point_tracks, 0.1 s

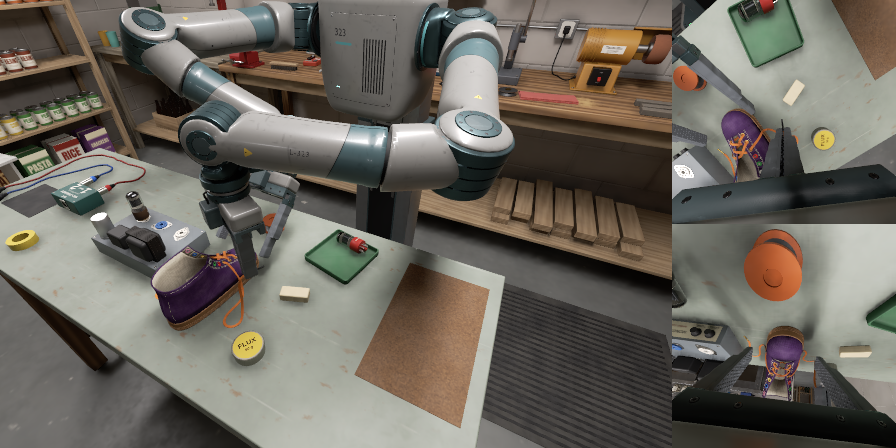R -201 39 706, -37 92 -8, 86 31 -41, 114. L -159 82 594, 1 78 62, 57 50 -65, 2. Base. Camera 527, -2 -78 -62
0: (263.9, 190.5, 0.716)
1: (220.3, 231.3, 0.733)
2: (266.2, 251.7, 0.679)
10: (234.6, 215.4, 0.520)
11: (250.4, 271.4, 0.587)
12: (245.7, 264.3, 0.601)
base: (0.000, 0.000, 0.000)

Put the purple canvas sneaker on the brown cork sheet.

0: (259.1, 202.1, 0.714)
1: (215.6, 243.0, 0.731)
2: (261.7, 264.1, 0.677)
10: (230.6, 205.7, 0.494)
11: (246.1, 265.5, 0.561)
12: (244.4, 257.9, 0.576)
